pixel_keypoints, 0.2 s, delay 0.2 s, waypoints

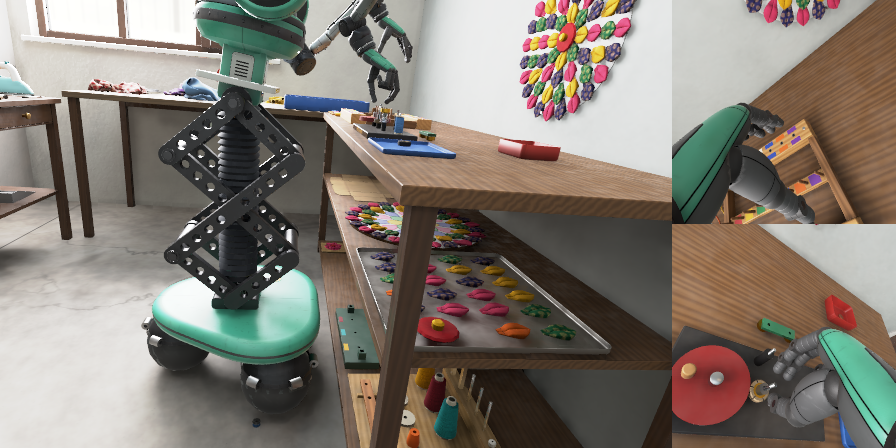R 135 -377 1201, -8 94 32, 98 14 -16, 23, tips 15 28 124, 24 66 125, 6 66 125, -10 40 66, -22 39 60. L 209 -613 1469, -9 95 31, -99 -5 -12, 96, tips 15 12 123, 21 -106 124, 4 -106 125, -13 -107 122, -28 -104 102. Base. Camera 916, 9 -95 -31

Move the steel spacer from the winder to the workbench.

R548265508535327509551329508t500500500i500500500m500500500r500500501l500500500 L560197500 B500500500
